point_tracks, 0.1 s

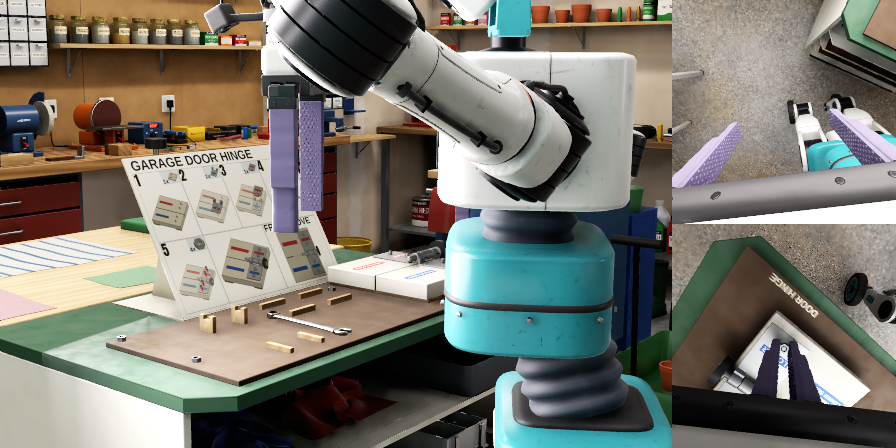R 239 63 1863, 0 99 17, -15 17 -97, 12. L -38 -15 1011, 0 99 17, 16 -16 97, 128. Base. Camera 437, 0 -99 -17
0: (461.7, 193.5, 1.843)
1: (460.9, 254.4, 1.879)
2: (460.5, 257.8, 1.847)
10: (297.7, 90.8, 0.991)
11: (311.4, 198.2, 1.083)
12: (283.5, 219.9, 0.939)
base: (0.000, 0.000, 0.000)

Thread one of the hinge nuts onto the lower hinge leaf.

0: (461.8, 194.0, 1.843)
1: (461.5, 255.6, 1.872)
2: (458.9, 257.6, 1.854)
10: (297.4, 90.8, 0.991)
11: (311.2, 198.1, 1.083)
12: (283.2, 219.7, 0.939)
